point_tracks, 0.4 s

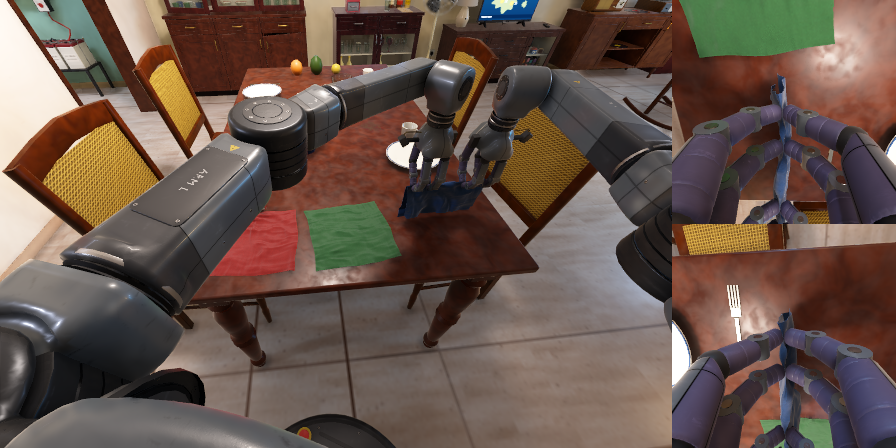R 391 -126 772, 3 60 80, 11 79 -60, 0, tips 22 -9 176, 22 10 176, -22 10 176, -22 -8 176. L 244 -115 764, 0 69 72, -11 -72 69, 0, tips 22 6 176, 22 -12 176, -22 -10 177, -22 9 177. Camera 1374, 0 -69 -72
0: (488.9, 144.7, 0.676)
1: (469.5, 176.9, 0.778)
2: (472.3, 181.8, 0.766)
3: (0.022, -0.009, 0.176)
4: (0.022, 0.010, 0.176)
5: (-0.022, 0.010, 0.176)
6: (-0.022, -0.008, 0.176)
10: (431.8, 144.5, 0.677)
11: (419.7, 180.4, 0.771)
12: (422.0, 184.7, 0.757)
13: (0.022, 0.006, 0.176)
14: (0.022, -0.012, 0.176)
15: (-0.022, -0.010, 0.177)
16: (-0.022, 0.009, 0.177)

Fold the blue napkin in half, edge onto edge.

0: (488.8, 144.7, 0.677)
1: (469.4, 177.0, 0.779)
2: (472.3, 181.8, 0.767)
3: (0.022, 0.001, 0.172)
4: (0.022, -0.004, 0.170)
5: (-0.022, -0.006, 0.169)
6: (-0.022, 0.008, 0.170)
10: (431.9, 144.6, 0.677)
11: (419.8, 180.5, 0.771)
12: (422.1, 184.9, 0.757)
13: (0.022, -0.003, 0.171)
14: (0.022, 0.003, 0.170)
15: (-0.022, 0.007, 0.169)
16: (-0.022, -0.008, 0.169)
